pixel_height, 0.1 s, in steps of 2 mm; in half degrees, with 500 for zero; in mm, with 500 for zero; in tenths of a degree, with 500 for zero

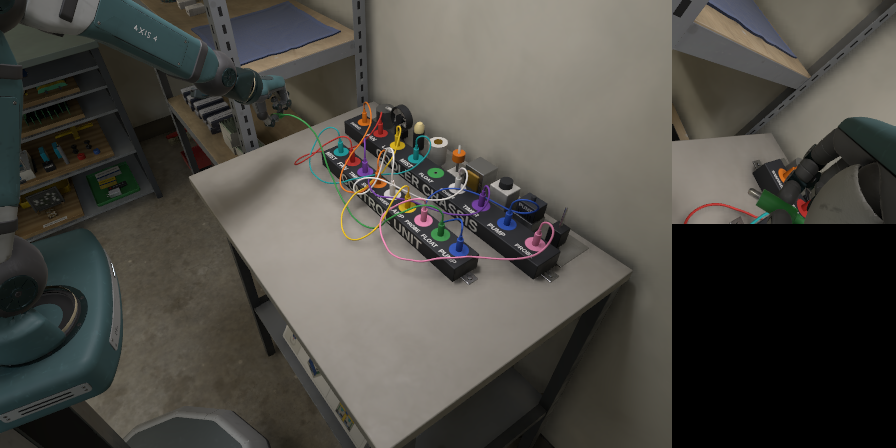R -160 525 888, 16 97 16, 48 -22 85, 0, tips 17 35 106, 19 56 108, 7 45 62. Base. Camera 1537, -5 69 72, 100 8 0

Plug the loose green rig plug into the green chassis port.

R292109517494491485500t501511494i502490494m500501500 B500500500
